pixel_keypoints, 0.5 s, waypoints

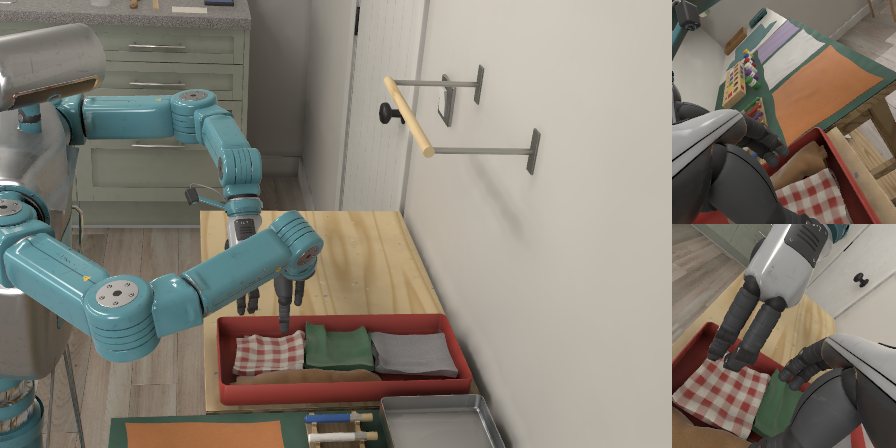R -81 148 1585, -7 89 46, 10 -45 89, 70, tips 15 4 124, 21 89 126, 4 89 125. L -168 123 1638, -7 88 46, -28 -46 84, 70, tips 15 -5 124, 21 -89 125, 4 -89 125. Base. Camera 1019, 8 -88 -46

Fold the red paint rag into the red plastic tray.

R442508470426621475451588468t500501500i500500500m500500500 L400444529387516526410551530t500500500i500500500m500500500 B500500500
